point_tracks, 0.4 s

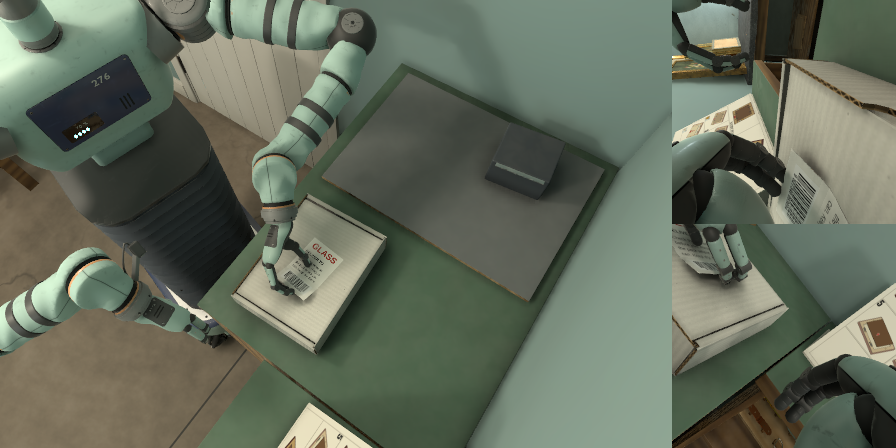R -262 182 859, 5 43 90, 90 36 -23, 47, tips 13 10 104, 18 69 105, 4 69 105. L -74 97 910, 55 67 51, 54 -74 39, 50, tips 13 -9 105, 18 -71 105, 4 -72 106. Base. Camera 925, -5 -43 -90
0: (162.8, 306.3, 0.752)
1: (172.5, 317.3, 0.867)
2: (203.8, 332.8, 0.852)
3: (0.013, 0.010, 0.104)
4: (0.018, 0.069, 0.105)
5: (0.004, 0.069, 0.105)
10: (256.1, 232.5, 0.850)
11: (306.5, 259.9, 0.924)
12: (285.2, 288.9, 0.897)
13: (0.013, -0.009, 0.105)
14: (0.018, -0.071, 0.105)
15: (0.004, -0.072, 0.106)
base: (0.000, 0.000, 0.000)

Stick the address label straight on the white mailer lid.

0: (162.8, 305.4, 0.751)
1: (172.5, 316.6, 0.867)
2: (203.7, 332.1, 0.852)
3: (0.013, 0.009, 0.104)
4: (0.018, 0.070, 0.105)
10: (261.3, 228.3, 0.860)
11: (308.7, 258.3, 0.932)
12: (292.0, 281.2, 0.910)
13: (0.013, -0.009, 0.104)
14: (0.017, -0.069, 0.105)
15: (0.003, -0.068, 0.105)
